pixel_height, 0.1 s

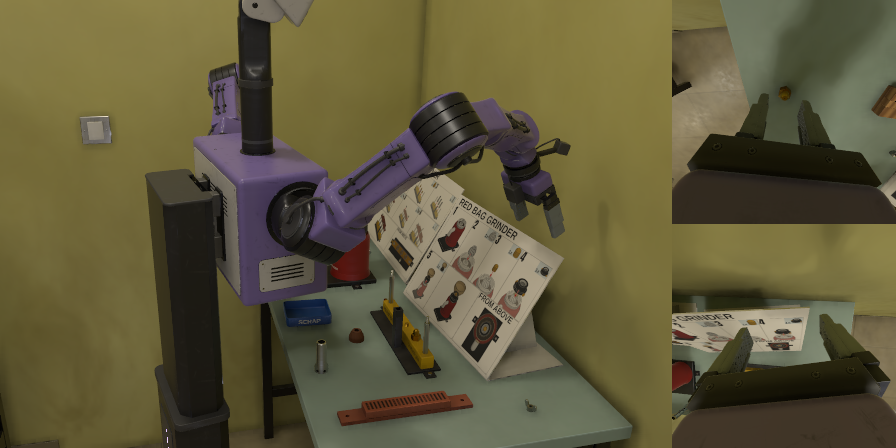R 419 481 1272, 39 90 20, 45 0 -89, 94. L -192 755 1959, 0 100 0, 100 0 -1, 42. Base. Camera 814, 1 36 93, 100 -1 0

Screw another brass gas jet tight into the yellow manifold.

R538220333 L271228035500504500500
